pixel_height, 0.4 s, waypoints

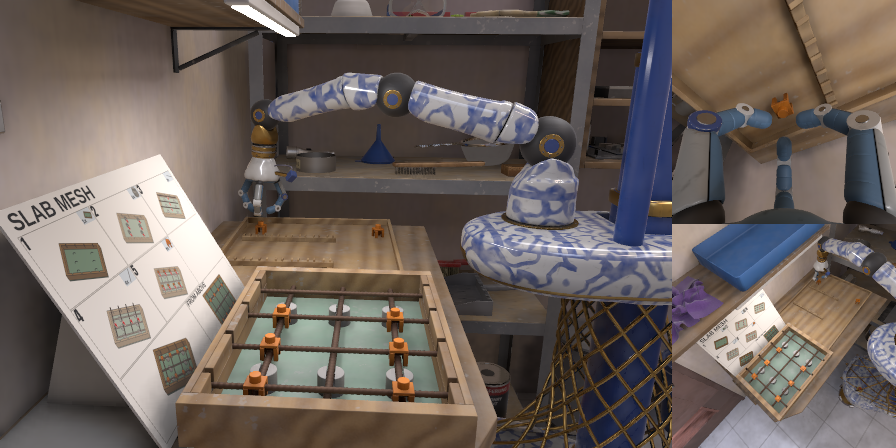R -190 332 1312, -8 100 2, -88 -6 -48, 30, tips 0 -23 132, 20 12 132, -20 11 132. Base. Camera 390, 0 26 97, 100 -1 0

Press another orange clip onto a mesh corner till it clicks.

R259215053501500501501t500500500i500500500m500500500 B500500500
